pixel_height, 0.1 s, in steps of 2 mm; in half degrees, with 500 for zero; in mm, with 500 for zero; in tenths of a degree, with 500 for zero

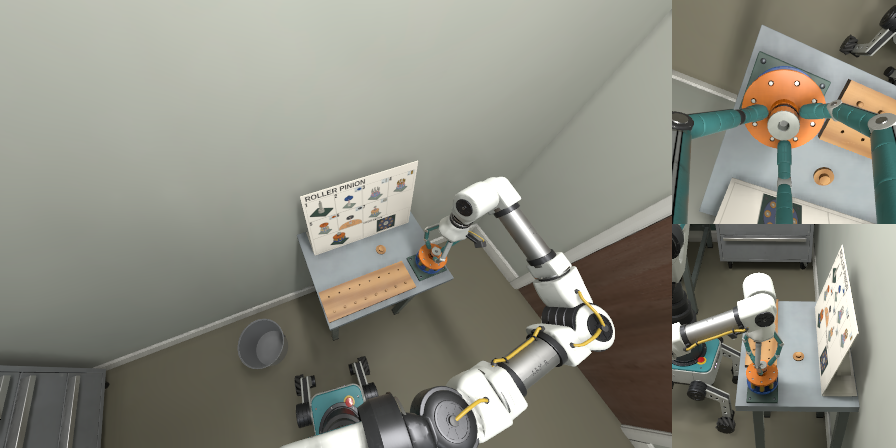R 343 804 372, 0 100 -1, -97 0 -24, 37, tips 0 -25 199, 22 12 199, -21 13 199. Base. Camera 1723, 0 86 52, 100 1 0

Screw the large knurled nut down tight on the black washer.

R435251459500430500501t500500500i500500500m500500500
